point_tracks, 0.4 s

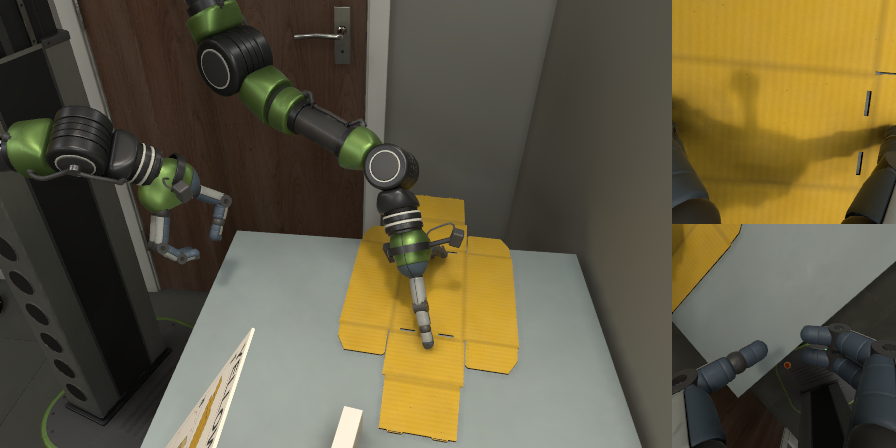R -201 38 839, 39 83 41, -70 55 -45, 29, tips 0 -24 129, 12 23 131, -12 23 131. L 167 127 910, 42 76 50, -21 61 -76, 126, tips 0 104 126, 12 -102 129, -12 -104 127. Base. Camera 1476, -1 -80 -61
0: (165.2, 181.3, 0.790)
1: (218.0, 238.8, 0.850)
2: (192.2, 257.1, 0.828)
3: (0.000, -0.024, 0.129)
4: (0.012, 0.023, 0.131)
5: (-0.012, 0.023, 0.131)
10: (409.3, 245.7, 0.851)
11: (431.2, 331.8, 0.855)
12: (437.1, 269.1, 0.966)
13: (0.000, 0.104, 0.126)
14: (0.012, -0.102, 0.129)
15: (-0.012, -0.104, 0.127)
base: (0.000, 0.000, 0.000)

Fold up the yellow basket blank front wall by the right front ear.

0: (165.4, 181.5, 0.790)
1: (218.3, 238.9, 0.850)
2: (192.5, 257.2, 0.828)
4: (0.012, 0.023, 0.130)
5: (-0.012, 0.023, 0.130)
10: (380.1, 232.0, 0.886)
11: (394.9, 316.3, 0.888)
12: (415.2, 258.5, 0.994)
13: (0.000, 0.101, 0.129)
14: (0.012, -0.102, 0.128)
15: (-0.012, -0.102, 0.128)
